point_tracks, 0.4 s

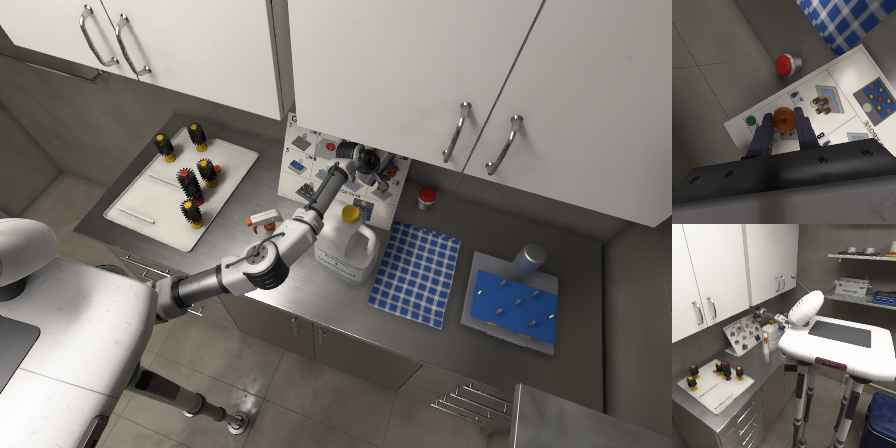R 167 -158 1172, 57 9 81, -57 76 31, 28. Base. Camera 1124, 3 -53 -85
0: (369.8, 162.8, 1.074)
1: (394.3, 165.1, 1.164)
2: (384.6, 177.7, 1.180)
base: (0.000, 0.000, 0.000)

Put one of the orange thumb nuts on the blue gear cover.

0: (370.0, 162.9, 1.074)
1: (393.2, 166.7, 1.166)
2: (385.9, 176.3, 1.178)
base: (0.010, -0.076, -0.026)
